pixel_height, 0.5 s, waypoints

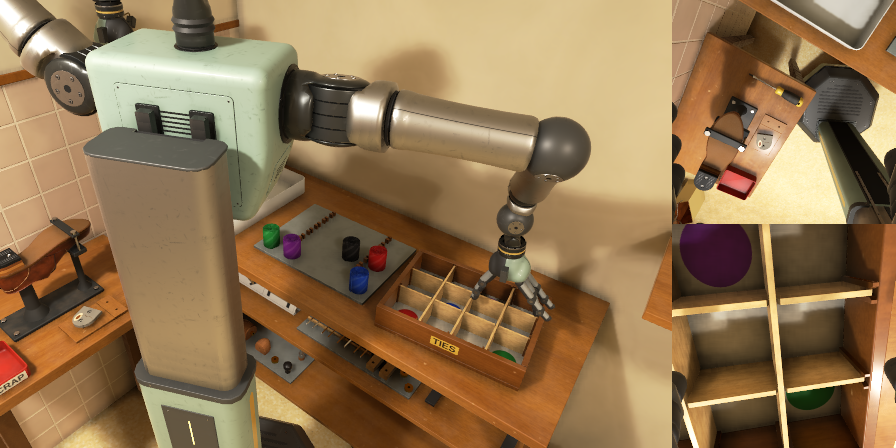R 440 838 872, 12 99 -8, 85 -14 -51, 126, tips 0 -74 146, 23 99 133, 0 73 147, -23 99 132. L -510 444 1219, 0 100 0, 98 0 -22, 126, tips 0 76 145, 23 -74 147, 0 -74 147, -23 -74 147. Base. Camera 951, 2 58 81, 100 -4 0

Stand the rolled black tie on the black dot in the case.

R476283129501509502469t500516500i500503497m500481500r500503497 L123078507 B500500500
